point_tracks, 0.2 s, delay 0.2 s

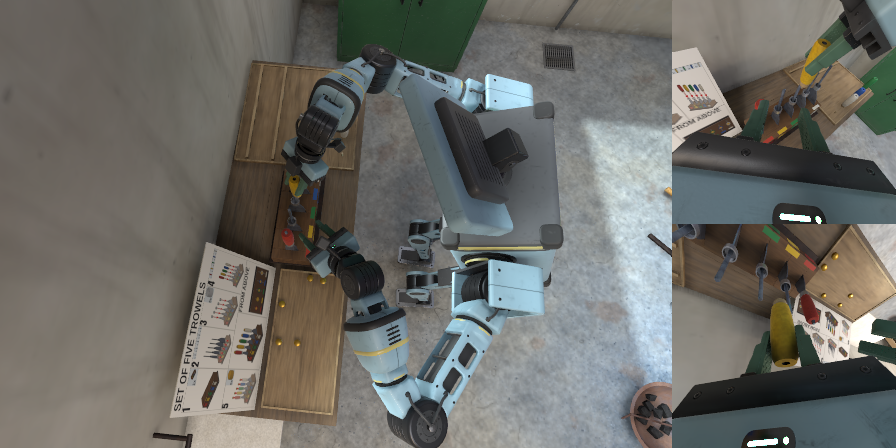R -106 -97 1019, -33 53 78, 64 73 -23, 31. L -59 19 979, -55 -47 70, 77 -60 21, 42. Base. Camera 1282, 2 -31 -95
0: (306.4, 153.2, 0.926)
1: (287.2, 177.8, 1.025)
2: (299.5, 191.8, 1.013)
10: (338.0, 256.6, 0.896)
11: (320.9, 223.2, 0.986)
12: (301.0, 238.5, 0.973)
base: (0.000, 0.000, 0.000)

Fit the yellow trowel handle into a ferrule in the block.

0: (296.5, 165.8, 0.909)
1: (281.2, 193.9, 1.004)
2: (286.2, 199.7, 0.999)
10: (338.1, 256.6, 0.896)
11: (321.0, 223.2, 0.986)
12: (301.1, 238.4, 0.973)
